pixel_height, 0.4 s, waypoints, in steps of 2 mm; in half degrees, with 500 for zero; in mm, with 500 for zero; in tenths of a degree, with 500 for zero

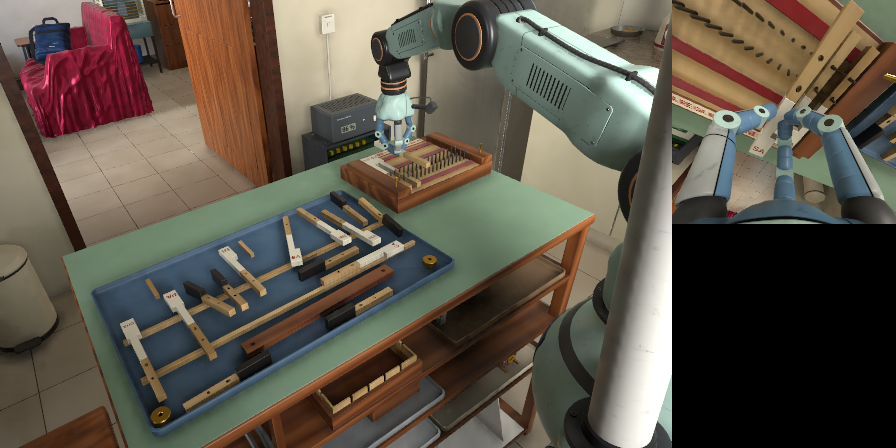R 124 502 1098, 6 100 3, -83 7 -56, 7, tips 0 -18 147, 5 5 144, -7 5 144. Base. Camera 1415, -3 55 84, 100 5 0

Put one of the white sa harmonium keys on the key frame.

R395149455501500500493t500515493i493488493m507489494 B500500500
